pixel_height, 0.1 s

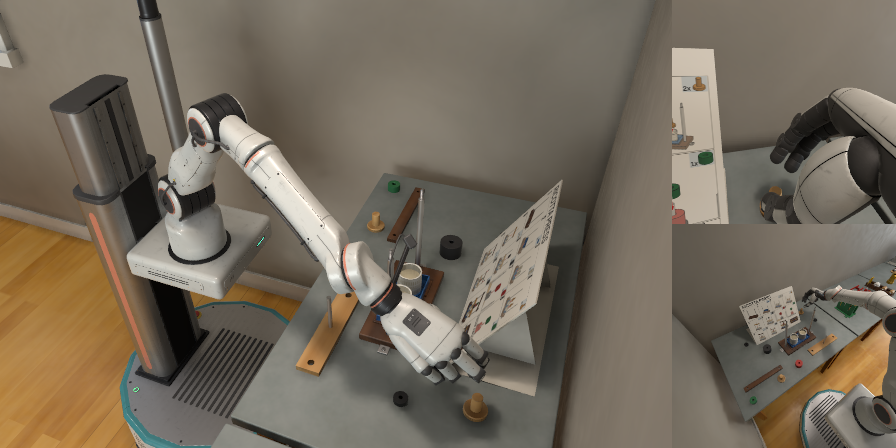R 210 913 719, 49 86 15, 54 -16 -82, 36, tips 21 38 176, 34 95 178, 9 95 178, -14 57 94, -30 56 85. Base. Camera 1055, -3 62 78, 100 4 0

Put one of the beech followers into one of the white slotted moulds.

R468375116515507497500t500501500i500500500m500500501r500500500l501500500 B500500500
